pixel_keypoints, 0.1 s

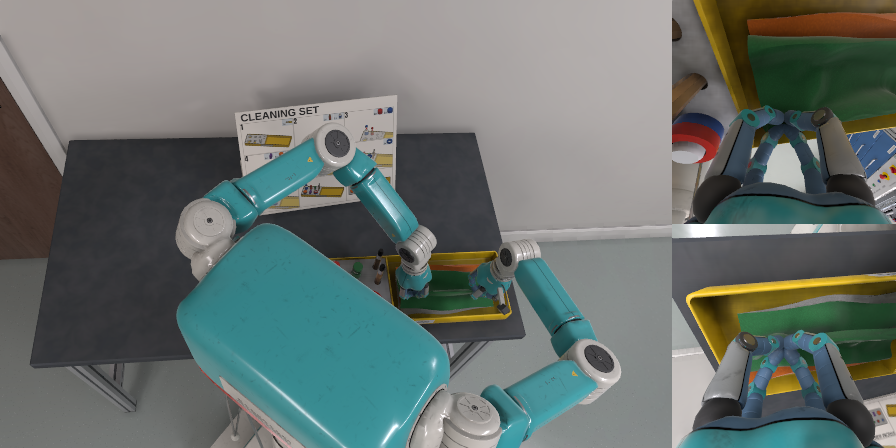R 359 170 1428, -22 47 85, -71 -68 19, 1, tips 0 -8 120, 8 0 119, 0 7 119, -7 0 119. L 191 170 1415, 7 58 81, 68 -62 39, 2, tips 0 9 120, 9 0 121, 0 -6 119, -6 0 119. Base. Camera 2167, 8 -48 -87

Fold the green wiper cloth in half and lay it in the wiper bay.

R660577506641608506636602505t500514490i478500484m500480484r520500485 L576568506575603504572609506t500485490i474500481m500522484r521500484 B500500500
